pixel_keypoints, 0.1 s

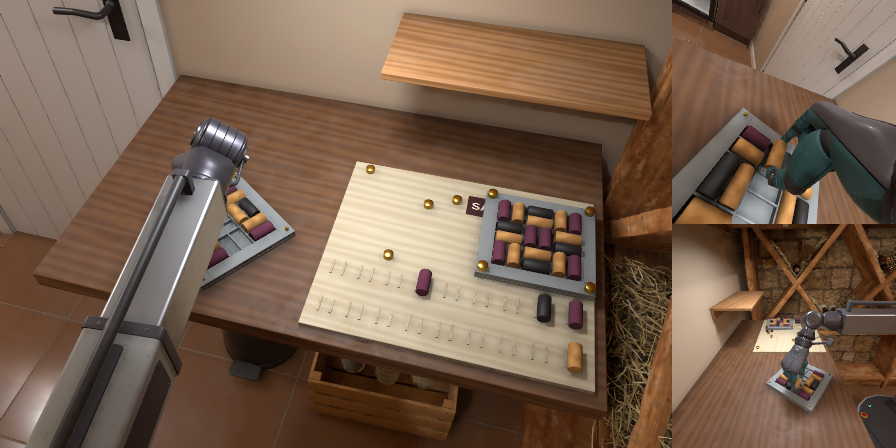R -260 -46 1122, 0 66 75, -63 -59 51, 20, tips 15 16 122, 15 70 123, 7 33 70, -8 29 64, -17 31 57. Base. Camera 1725, 0 -66 -75

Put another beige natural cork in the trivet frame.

R349398510365474513358463506t501513498i502487498m500500500r500499499l501500501 B500500500
